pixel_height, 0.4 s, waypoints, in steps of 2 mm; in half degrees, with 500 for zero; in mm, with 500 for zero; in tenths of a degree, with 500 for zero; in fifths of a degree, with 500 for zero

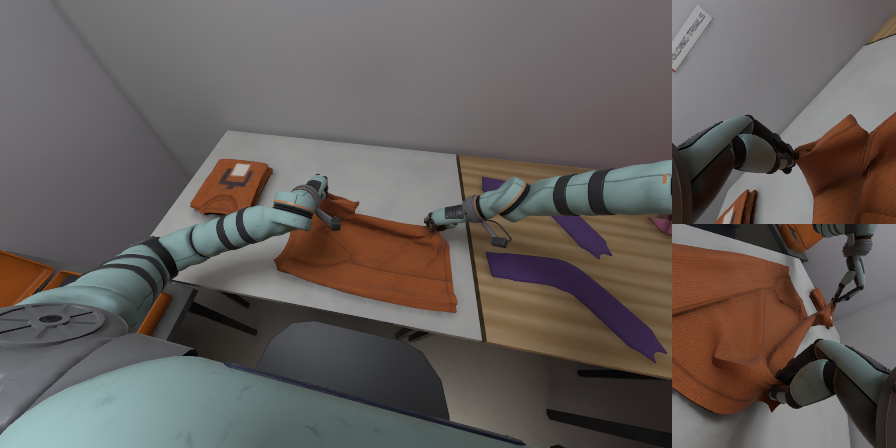R 262 538 327, 4 98 19, -98 0 20, 0, tips 12 29 105, 18 41 105, 3 42 106. L -44 466 387, 6 94 33, -18 34 -92, 0, tips 12 -40 104, 19 -44 106, 4 -36 104. Base. Head 12 52. Camera 1388, -2 84 54, 100 2 0

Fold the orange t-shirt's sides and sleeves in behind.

R432230429509500498499t505533484i497480490m502487493 L321197461500500500500t505473485i497522489m501507495 E501499
